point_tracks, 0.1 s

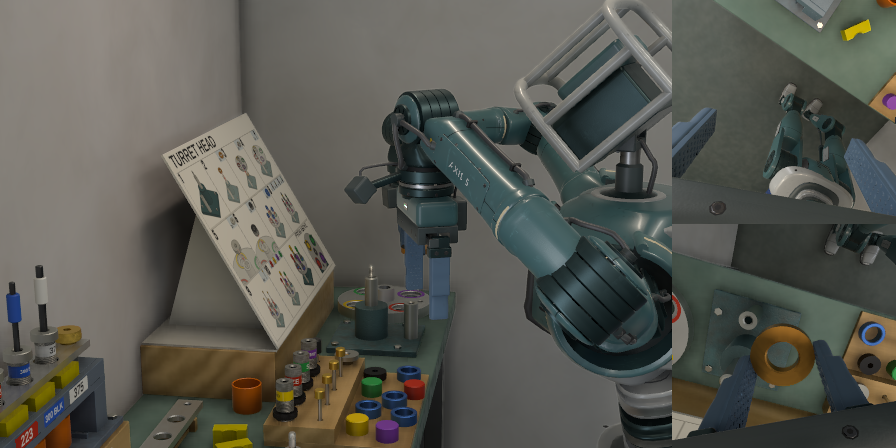R 136 38 1945, 9 96 26, 32 22 -92, 49. L 106 82 1288, 2 97 23, -16 -22 96, 110. Base. Camera 1670, -1 -97 -23
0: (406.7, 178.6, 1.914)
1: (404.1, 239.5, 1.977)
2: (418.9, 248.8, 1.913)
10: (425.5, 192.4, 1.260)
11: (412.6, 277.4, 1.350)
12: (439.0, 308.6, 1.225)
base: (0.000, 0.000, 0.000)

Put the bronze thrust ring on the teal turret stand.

0: (404.9, 175.5, 1.916)
1: (403.3, 237.0, 1.975)
2: (416.2, 245.1, 1.919)
10: (425.4, 192.6, 1.260)
11: (412.4, 277.5, 1.350)
12: (438.8, 308.7, 1.225)
